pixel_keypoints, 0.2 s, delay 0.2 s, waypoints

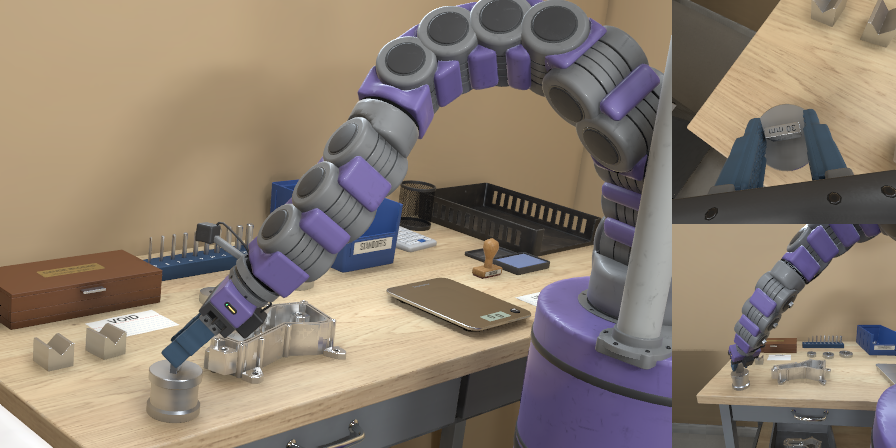R -203 161 1390, -73 64 25, 11 -25 96, 37. Camera 634, 11 -96 -26

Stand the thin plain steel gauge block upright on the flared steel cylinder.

R411592499336701482357659515
